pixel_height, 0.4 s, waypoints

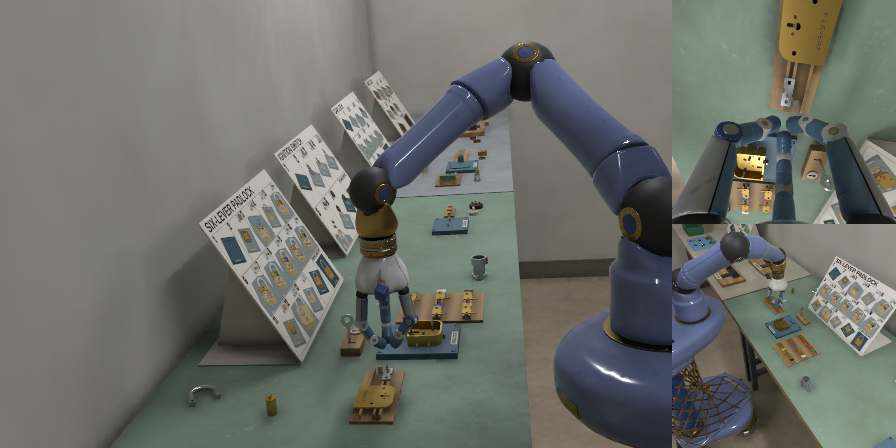R 28 552 1260, 1 100 0, -85 1 53, 8, tips 0 -13 145, 10 6 145, -10 6 144. Base. Camera 617, -3 27 96, 99 10 0

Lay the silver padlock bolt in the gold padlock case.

R386340063500500500508t500497501i505502502m497502502 B500500500
